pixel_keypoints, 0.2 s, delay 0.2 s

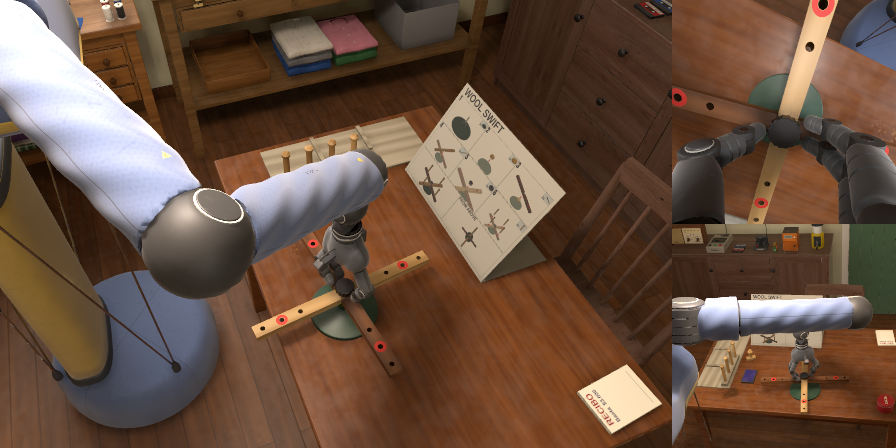R 21 135 1259, -1 65 76, -66 -57 49, 48, tips 0 -35 176, 15 35 179, -15 35 178. Base. Camera 1917, 1 -64 -77

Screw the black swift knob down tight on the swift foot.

R509539501523590514493587489t500500500i500501500m500501500 B500500500
